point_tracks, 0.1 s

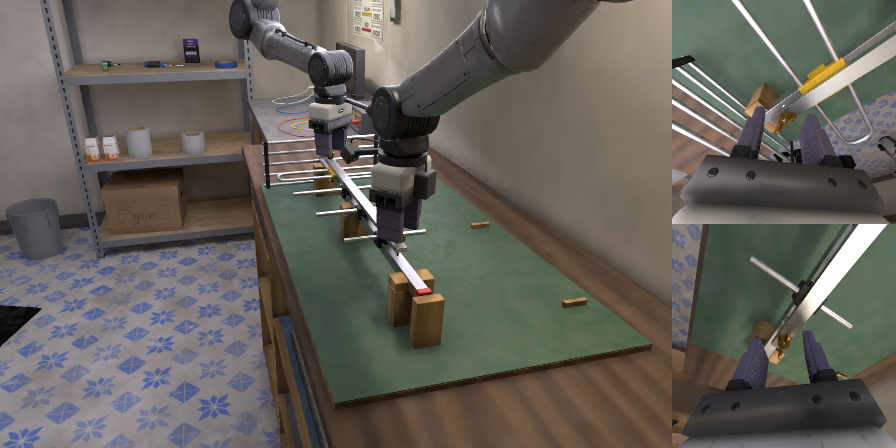R 94 3 771, 0 91 42, 55 -35 76, 45. L -11 -173 1160, 1 91 41, -58 34 -74, 45. Base. Camera 463, 0 -91 -41
0: (401.9, 147.9, 0.721)
1: (387.5, 232.9, 0.747)
2: (407.2, 217.9, 0.796)
10: (329.7, 92.9, 1.110)
11: (321.7, 149.9, 1.136)
12: (338.5, 143.4, 1.183)
base: (0.000, 0.000, 0.000)

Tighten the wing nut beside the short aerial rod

0: (401.0, 148.0, 0.722)
1: (398.3, 234.5, 0.742)
2: (395.4, 216.6, 0.801)
10: (329.1, 92.9, 1.109)
11: (328.4, 150.8, 1.130)
12: (331.0, 142.8, 1.189)
